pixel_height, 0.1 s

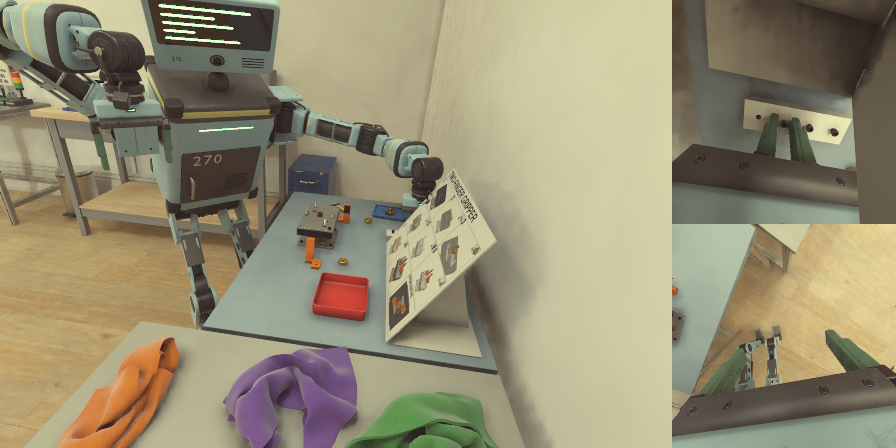R -408 238 727, 0 100 0, -80 0 -60, 110. L 287 500 979, 0 100 0, -99 0 16, 17. Base. Camera 531, 3 45 89, 100 -7 0

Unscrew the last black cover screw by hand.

R137159293 L415230035500500500507 B500500500
